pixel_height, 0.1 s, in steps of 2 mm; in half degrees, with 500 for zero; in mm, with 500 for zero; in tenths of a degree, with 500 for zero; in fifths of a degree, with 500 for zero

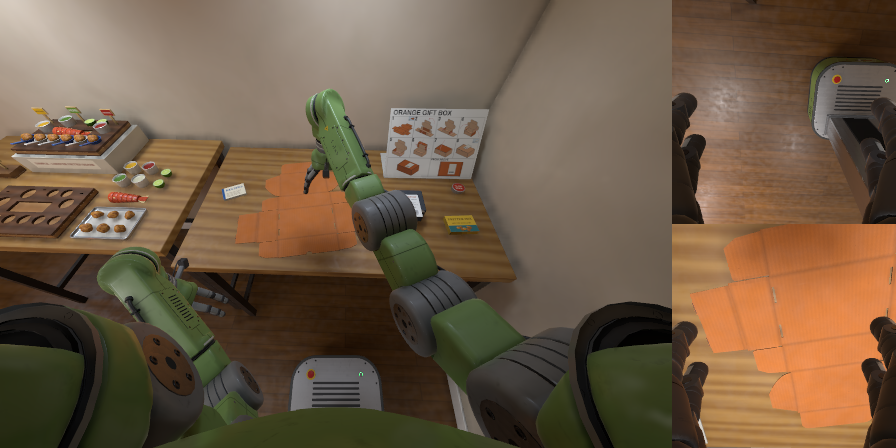R -24 530 529, 0 100 0, -100 0 0, 126, tips 18 -74 147, 18 74 147, -18 74 147, -18 -74 147. L -397 660 178, 0 100 0, 100 0 0, 126, tips 18 74 147, 18 -74 147, -18 -74 147, -18 74 147. Base. Head 0 54. Camera 1623, 0 81 58, 100 0 0

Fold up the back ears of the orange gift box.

R327185546 L196306482 B548511519
